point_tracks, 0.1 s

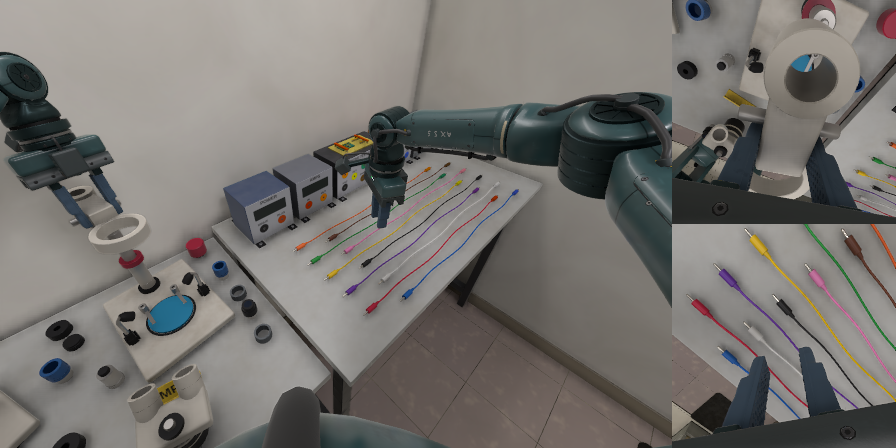R 97 -15 641, 0 75 66, -24 -64 73, 28. L -408 -18 491, 17 84 51, 55 -52 66, 38. Base. Camera 1371, 0 -76 -65
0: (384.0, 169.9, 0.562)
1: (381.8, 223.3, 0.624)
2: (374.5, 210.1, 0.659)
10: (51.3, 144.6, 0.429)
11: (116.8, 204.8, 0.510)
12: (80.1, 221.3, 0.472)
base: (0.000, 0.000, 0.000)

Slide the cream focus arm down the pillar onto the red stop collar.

0: (384.2, 170.0, 0.562)
1: (382.0, 223.3, 0.623)
2: (374.6, 210.1, 0.658)
10: (63.5, 158.6, 0.456)
11: (121.7, 214.2, 0.535)
12: (93.3, 227.6, 0.506)
